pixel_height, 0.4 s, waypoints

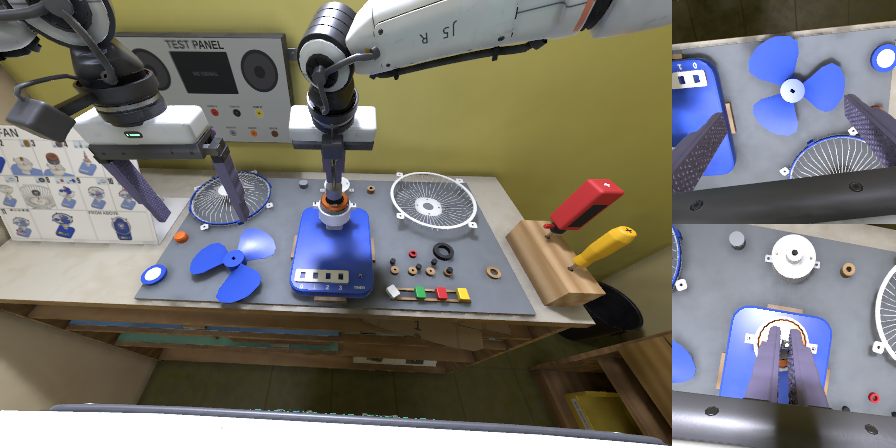R -4 300 398, 0 93 38, 100 1 -2, 9. L -229 277 265, 0 100 0, -100 0 -1, 128. Camera 489, 0 76 65, 100 0 0

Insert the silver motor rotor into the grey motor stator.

R333187155500500500491 L202212211
